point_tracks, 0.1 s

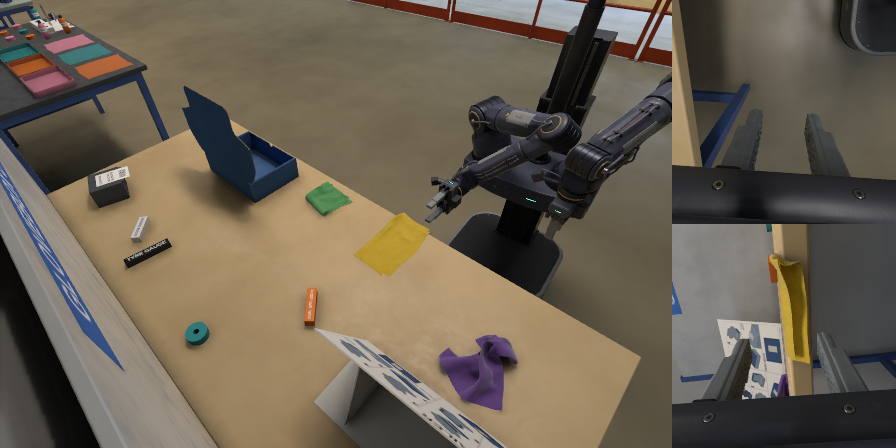R 311 -39 1248, -71 56 -42, 10 68 73, 55. L 587 16 1020, 6 71 70, 72 -52 46, 36. Base. Camera 1675, -6 -71 -70
0: (450.5, 192.2, 1.299)
1: (430.1, 203.1, 1.221)
2: (428.4, 219.2, 1.276)
10: (569.2, 195.1, 0.936)
11: (557.3, 223.7, 1.033)
12: (547.8, 234.6, 1.007)
base: (0.000, 0.000, 0.000)

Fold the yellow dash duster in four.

0: (445.8, 198.6, 1.315)
1: (426.7, 205.9, 1.229)
2: (423.5, 223.1, 1.280)
10: (569.1, 195.2, 0.936)
11: (557.2, 223.8, 1.033)
12: (547.7, 234.6, 1.007)
